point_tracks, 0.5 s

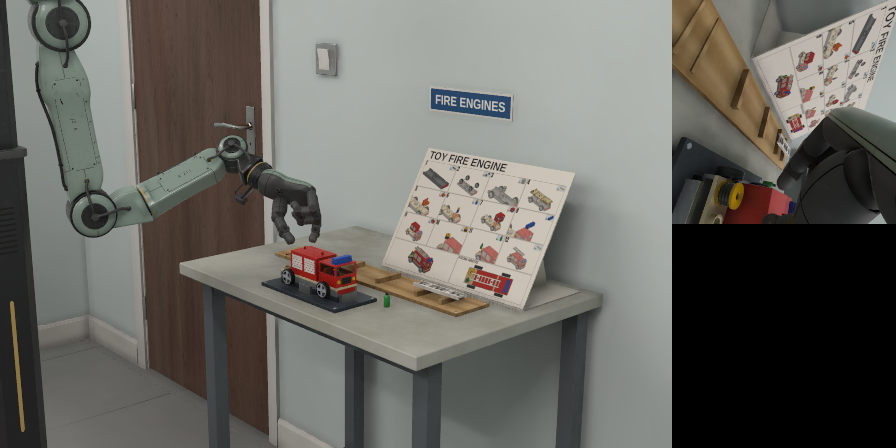R -75 26 2145, 17 81 -57, 98 -9 17, 15, tips 19 32 148, 21 80 150, 8 52 89, -14 49 79. Base. Camera 648, 0 -97 -24
0: (292.7, 191.9, 2.213)
1: (292.5, 235.8, 2.142)
2: (308.5, 234.4, 2.148)
3: (0.019, 0.032, 0.148)
4: (0.021, 0.080, 0.150)
5: (0.008, 0.052, 0.089)
6: (-0.014, 0.049, 0.079)
base: (0.000, 0.000, 0.000)

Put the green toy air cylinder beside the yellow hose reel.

0: (331.6, 183.2, 2.171)
1: (332.4, 227.6, 2.100)
2: (344.1, 226.8, 2.103)
3: (0.019, 0.034, 0.149)
4: (0.021, 0.078, 0.150)
5: (0.008, 0.053, 0.090)
6: (-0.014, 0.048, 0.080)
